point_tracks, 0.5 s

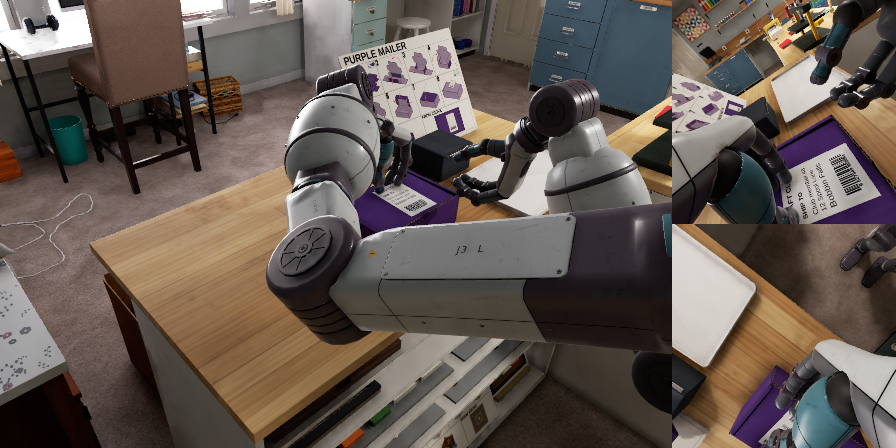R 254 -109 1040, -67 -10 73, 24 91 34, 26, tips 21 35 153, 30 82 154, 6 82 154. L 110 -91 1113, 0 82 57, -68 42 -60, 29, tips 21 -33 153, 30 -83 155, 6 -84 154. Base. Camera 652, 0 -82 -57
0: (518.5, 169.6, 0.952)
1: (460.6, 157.2, 1.033)
2: (464.2, 179.0, 1.048)
3: (0.021, 0.035, 0.153)
4: (0.030, 0.082, 0.154)
5: (0.006, 0.082, 0.154)
10: (390.3, 128.1, 1.044)
11: (379.3, 184.5, 1.098)
12: (393.8, 176.0, 1.127)
13: (0.021, -0.033, 0.153)
14: (0.030, -0.083, 0.155)
15: (0.006, -0.084, 0.154)
base: (0.000, 0.000, 0.000)

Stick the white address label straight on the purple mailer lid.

0: (532.9, 156.3, 0.973)
1: (475.2, 142.5, 1.050)
2: (477.6, 164.4, 1.068)
4: (0.030, 0.081, 0.154)
10: (389.6, 129.5, 1.046)
11: (378.4, 185.9, 1.099)
12: (393.5, 177.0, 1.130)
13: (0.020, -0.032, 0.153)
15: (0.006, -0.083, 0.155)
